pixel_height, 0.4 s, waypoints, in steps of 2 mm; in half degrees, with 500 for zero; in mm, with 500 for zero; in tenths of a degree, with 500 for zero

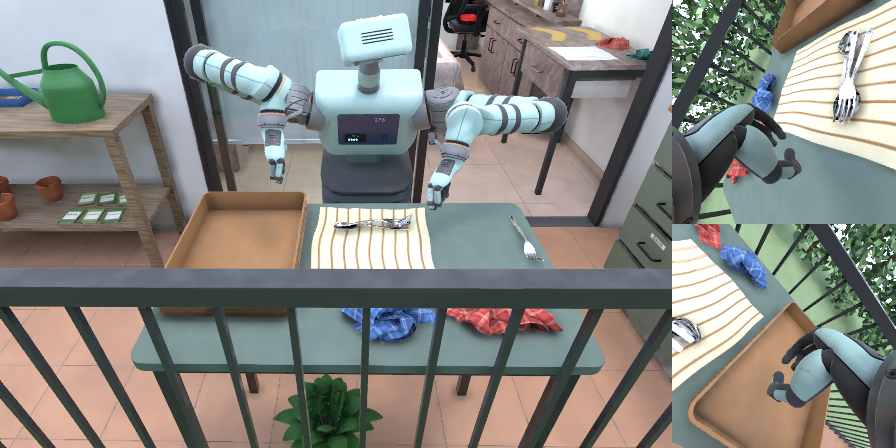R -139 496 862, 1 99 13, -3 13 -99, 7, tips 15 25 91, 15 54 92, 6 36 62. L 230 567 836, 9 99 -6, 59 -1 81, 9, tips 14 -24 91, 15 -54 92, 6 -36 62. Base. Camera 1468, -1 59 81, 100 2 0

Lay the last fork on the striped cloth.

R280177486500500500501t500500500i500500500m500500500 L480210449504550504501t500500500i500500500m500500500 B500500500
